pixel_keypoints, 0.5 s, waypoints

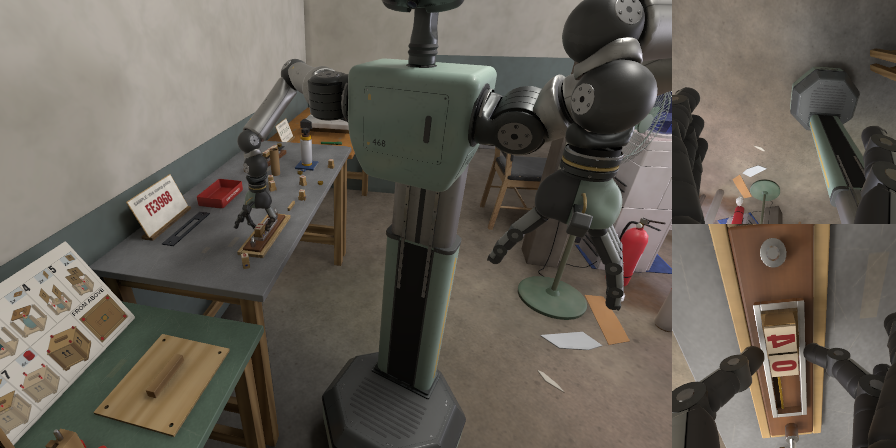R -270 7 1383, -3 85 52, -97 -15 18, 32, tips 0 -26 144, 23 84 142, 0 24 146, -23 84 143. L 302 65 537, 0 87 49, -84 -27 47, 126, tips 0 76 145, 23 -74 147, 0 -74 147, -23 -74 147. Base. Camera 757, 0 -87 -50

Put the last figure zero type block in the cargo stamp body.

R422457500434504498415499501t500487501i500518487m500512501r500518487 L740451500660544500775595500 B500500500
